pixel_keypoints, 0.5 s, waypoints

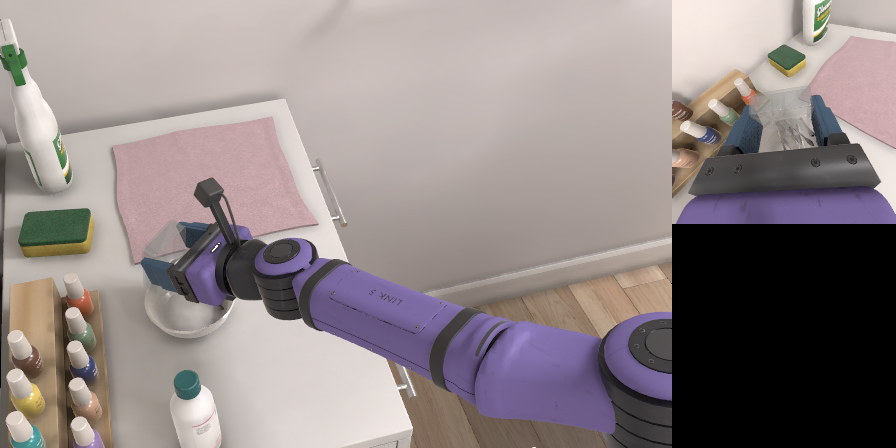R -208 38 981, -83 -13 54, 49 -62 61, 61. Camera 838, 1 -69 -72

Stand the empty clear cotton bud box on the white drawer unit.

R415585507323577502357523496
